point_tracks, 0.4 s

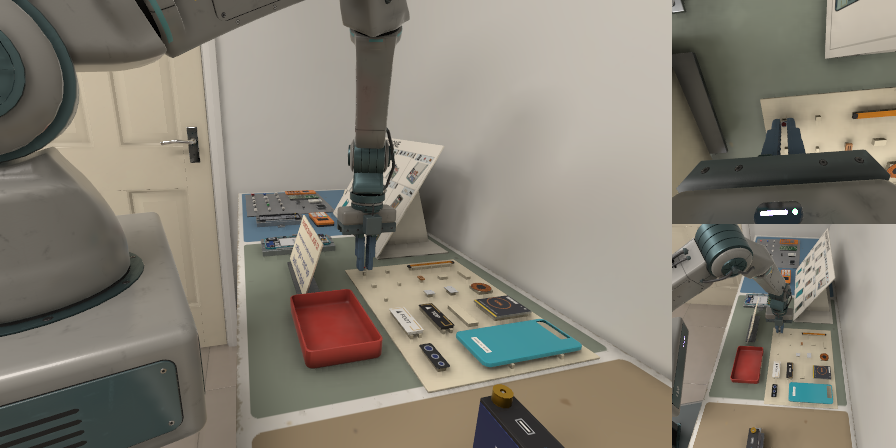R 60 83 740, -1 96 28, 97 -6 24, 8. Base. Camera 323, 1 -96 -29
0: (365.9, 207.0, 0.706)
1: (357.2, 263.2, 0.737)
2: (370.1, 262.0, 0.744)
base: (0.000, 0.000, 0.000)

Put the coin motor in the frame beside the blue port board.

0: (345.9, 182.6, 0.750)
1: (339.0, 236.5, 0.781)
2: (350.4, 235.7, 0.788)
